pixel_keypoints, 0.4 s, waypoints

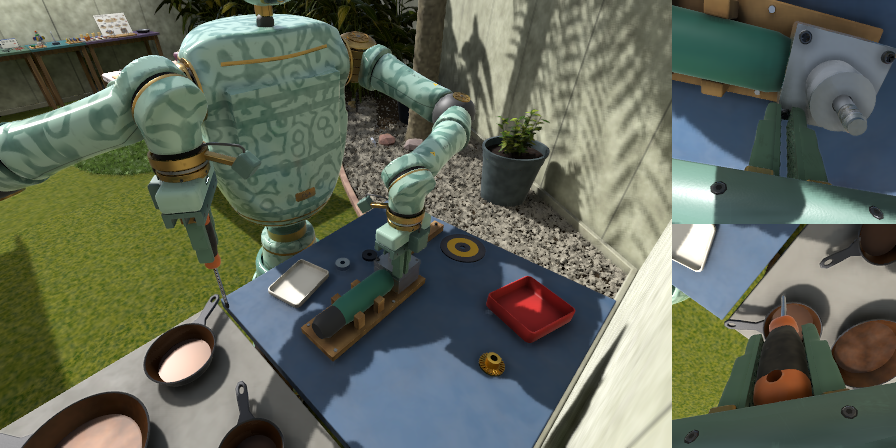R -189 32 510, 3 82 58, 13 57 -81, 30. L 133 93 716, 5 81 58, 74 -42 53, 7. Base. Camera 585, -5 -81 -58

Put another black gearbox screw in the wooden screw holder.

R349421500372525476371538525 L571454466570528466564535471 B500500500
